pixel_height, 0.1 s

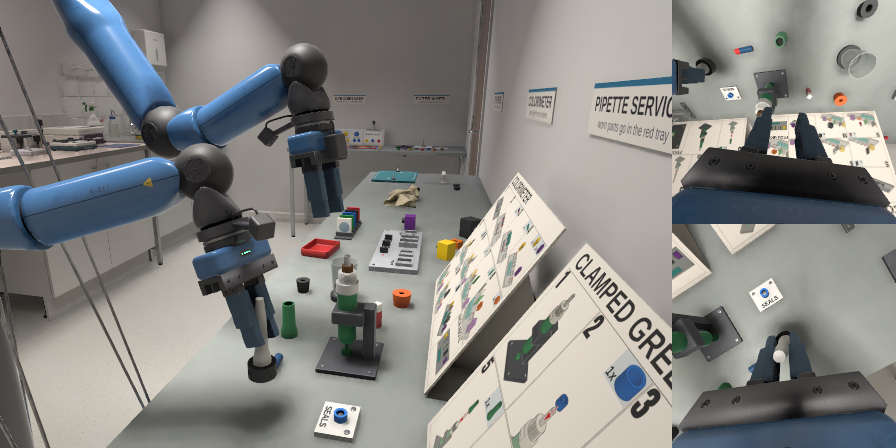R -99 299 518, 33 92 -23, -56 -1 -83, 18. L -13 175 705, 17 98 -13, 52 2 86, 34. Base. Camera 414, 0 28 96, 100 0 0

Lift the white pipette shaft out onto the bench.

R251360080500507500482 L339224220506500507500 B500500500
